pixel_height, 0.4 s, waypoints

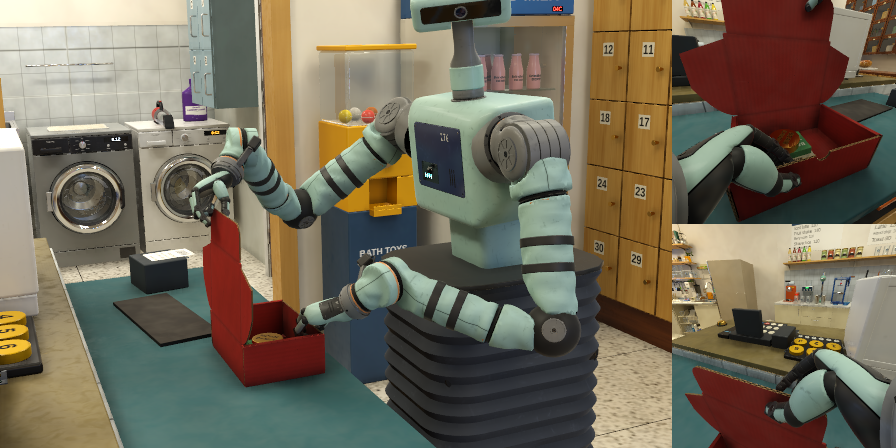R -231 320 1513, 27 71 -65, -92 0 -38, 8, tips 13 24 105, 13 52 105, 5 36 62. L -60 527 1487, -27 71 65, 92 0 38, 7, tips 13 -30 105, 18 -50 105, 4 -49 106. Base. Camera 588, 0 21 98, 100 2 0

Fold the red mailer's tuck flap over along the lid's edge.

R213220268500501501497t500500500i501492500m500500501 L309329062500500500493t500493499i500508500m500507500 B500501500
